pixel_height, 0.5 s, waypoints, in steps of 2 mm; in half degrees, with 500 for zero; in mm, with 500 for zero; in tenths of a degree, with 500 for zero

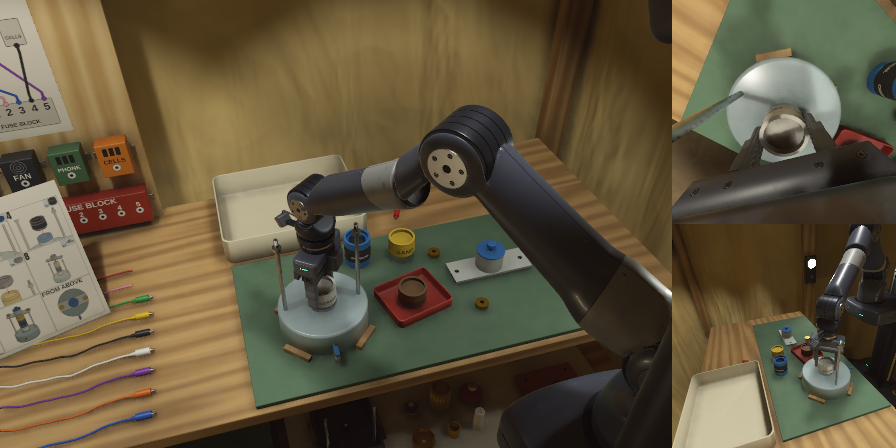R -71 858 832, 0 100 0, 40 0 91, 57. Base. Camera 1761, -3 64 77, 100 5 0

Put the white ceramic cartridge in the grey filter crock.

R320290450500500500516
